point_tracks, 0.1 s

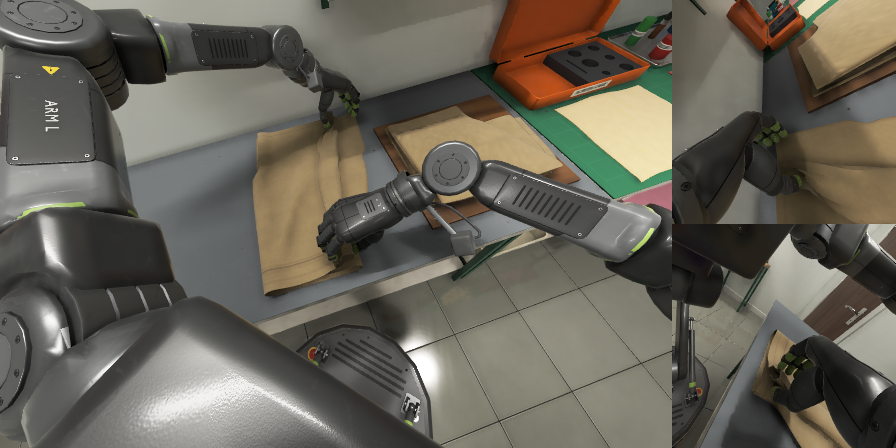R 16 51 446, -23 54 81, -94 9 -33, 27, tips 15 26 124, 21 67 125, 4 68 125, -13 68 122, -28 70 109. L 11 -281 636, 11 47 88, -86 49 -16, 64, tips 15 -7 124, 21 -86 125, 4 -87 125, -12 -87 122, -27 -86 110. Base. Head 29 52. Camera 451, -9 -48 -87
0: (364.9, 213.5, 0.349)
1: (354.9, 249.0, 0.453)
2: (331.5, 252.1, 0.438)
3: (0.015, 0.026, 0.124)
4: (0.021, 0.067, 0.125)
5: (0.004, 0.068, 0.125)
6: (-0.013, 0.068, 0.122)
7: (-0.028, 0.070, 0.109)
10: (333.9, 69.7, 0.531)
11: (325.2, 123.2, 0.630)
12: (352.6, 109.8, 0.643)
13: (0.015, -0.007, 0.124)
14: (0.021, -0.086, 0.125)
15: (0.004, -0.087, 0.125)
16: (-0.012, -0.087, 0.122)
17: (-0.027, -0.086, 0.110)
base: (0.000, 0.000, 0.000)
head: (0.498, 0.902)

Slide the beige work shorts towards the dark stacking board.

0: (364.9, 212.5, 0.347)
1: (358.6, 247.6, 0.454)
2: (330.9, 251.7, 0.437)
3: (0.015, 0.022, 0.125)
4: (0.021, 0.071, 0.125)
5: (0.004, 0.072, 0.125)
6: (-0.013, 0.072, 0.122)
7: (-0.028, 0.074, 0.109)
10: (335.7, 69.5, 0.531)
11: (327.8, 122.7, 0.631)
12: (354.5, 108.8, 0.642)
13: (0.015, -0.008, 0.124)
14: (0.021, -0.085, 0.125)
15: (0.004, -0.086, 0.125)
16: (-0.012, -0.085, 0.122)
17: (-0.028, -0.089, 0.109)
